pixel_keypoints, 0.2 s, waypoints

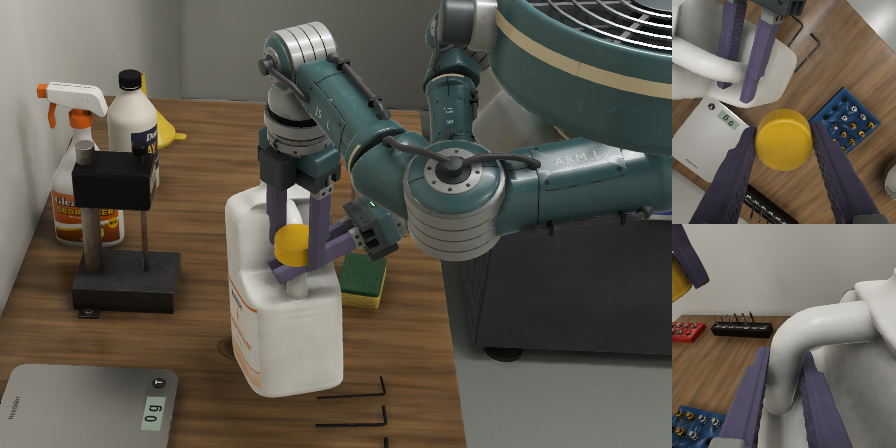R -63 51 1250, -89 45 -9, -25 -32 91, 24. L -42 22 1148, -4 78 62, 74 44 -51, 46. Camera 1905, 6 -82 -57

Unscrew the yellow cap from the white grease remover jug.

R528453522440521532438515514 L460409495476564499445521498
